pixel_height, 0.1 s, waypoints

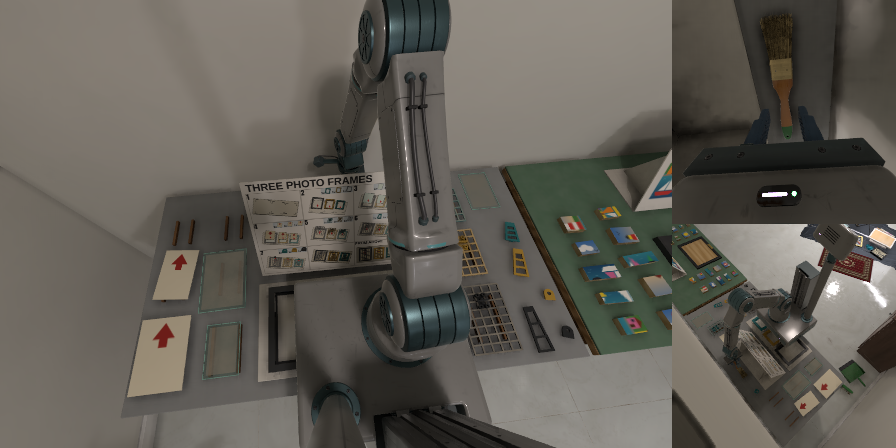R 38 743 515, 0 100 1, -7 -1 100, 40. Base. Head -6 62. Camera 797, 0 88 47, 100 0 0

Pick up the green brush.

R348193034 B500500500 E498499
